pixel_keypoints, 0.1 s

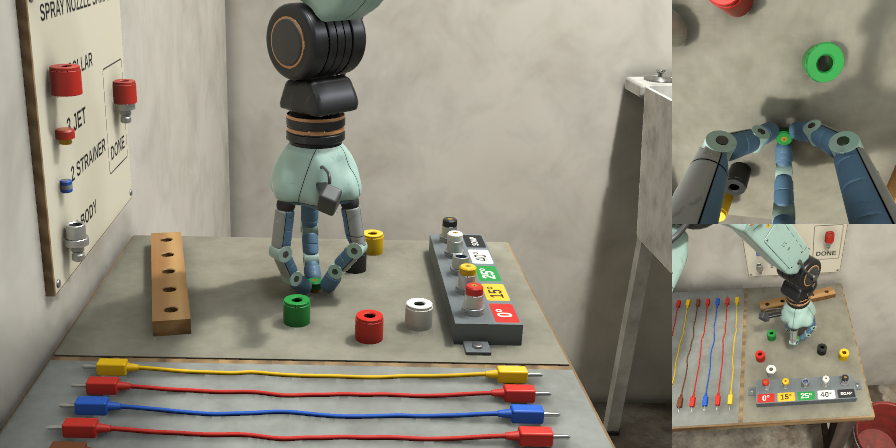R -23 57 919, -1 94 33, -94 -13 32, 13, tips 0 -15 147, 13 7 147, -12 7 147. Camera 373, 2 -94 -33

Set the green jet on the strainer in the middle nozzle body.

R491401496498565499480560494t500505497i492496495m509495494
